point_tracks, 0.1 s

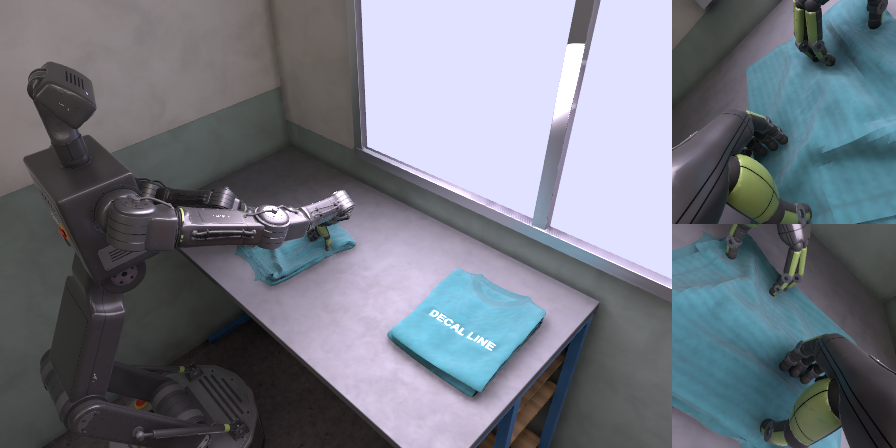R -51 60 1656, 8 79 60, -65 -42 63, 59, tips 15 12 125, 21 86 126, 4 86 125, -13 84 122, -27 86 109. L -242 45 1697, 7 80 60, -74 44 -51, 72, tips 15 -4 125, 21 -90 126, 4 -90 125, -13 -90 122, -28 -92 108. Base. Camera 1061, -7 -80 -60
0: (315.6, 211.7, 1.583)
1: (327.1, 246.9, 1.631)
2: (311.7, 236.2, 1.681)
3: (0.015, 0.012, 0.125)
4: (0.021, 0.086, 0.126)
5: (0.004, 0.086, 0.125)
6: (-0.013, 0.084, 0.122)
7: (-0.027, 0.086, 0.109)
10: (256.8, 207.3, 1.625)
11: (251.2, 242.9, 1.674)
12: (273.5, 230.4, 1.720)
13: (0.015, -0.004, 0.125)
14: (0.021, -0.090, 0.126)
15: (0.004, -0.090, 0.125)
16: (-0.013, -0.090, 0.122)
17: (-0.028, -0.092, 0.108)
base: (0.000, 0.000, 0.000)

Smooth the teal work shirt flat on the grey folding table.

0: (315.5, 209.9, 1.579)
1: (326.6, 244.9, 1.628)
2: (312.0, 234.8, 1.675)
3: (0.015, 0.013, 0.124)
4: (0.021, 0.083, 0.126)
5: (0.004, 0.083, 0.125)
6: (-0.013, 0.079, 0.122)
7: (-0.027, 0.081, 0.109)
10: (256.6, 205.6, 1.622)
11: (250.9, 241.4, 1.671)
12: (273.3, 228.9, 1.717)
13: (0.015, -0.003, 0.125)
14: (0.022, -0.089, 0.126)
15: (0.004, -0.091, 0.126)
